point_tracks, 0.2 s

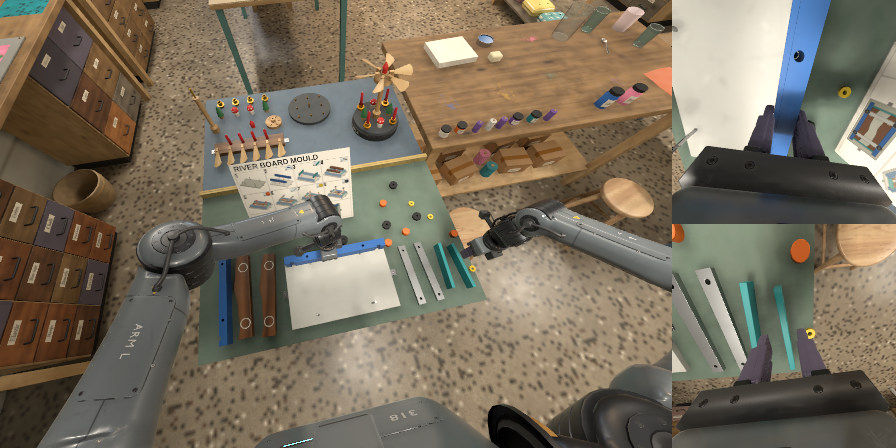R 476 101 793, 0 39 92, 96 -26 11, 36. L -28 101 790, 0 39 92, -20 -90 39, 28. Base. Head -12 67. Camera 1706, 0 -39 -92
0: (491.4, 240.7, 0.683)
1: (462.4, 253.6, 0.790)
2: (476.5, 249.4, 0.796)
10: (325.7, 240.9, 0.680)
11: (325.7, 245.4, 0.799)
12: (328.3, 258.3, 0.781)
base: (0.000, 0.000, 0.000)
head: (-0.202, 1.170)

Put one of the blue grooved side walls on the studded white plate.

0: (491.4, 240.6, 0.683)
1: (462.4, 253.6, 0.790)
2: (476.5, 249.3, 0.796)
10: (325.6, 241.6, 0.686)
11: (326.5, 249.6, 0.800)
12: (327.6, 255.0, 0.792)
